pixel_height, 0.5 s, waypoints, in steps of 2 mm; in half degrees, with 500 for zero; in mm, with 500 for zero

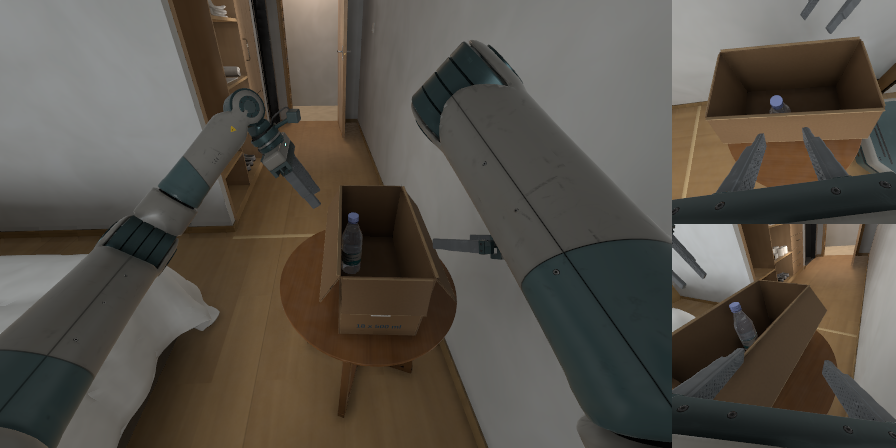R 303 416 469, -46 55 69, 88 25 40, 128. L -58 351 580, 53 85 5, 7 1 -100, 60. Camera 1221, 0 61 79, 100 0 0

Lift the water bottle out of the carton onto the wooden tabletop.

R457241402500500500500 L342198422498510508497
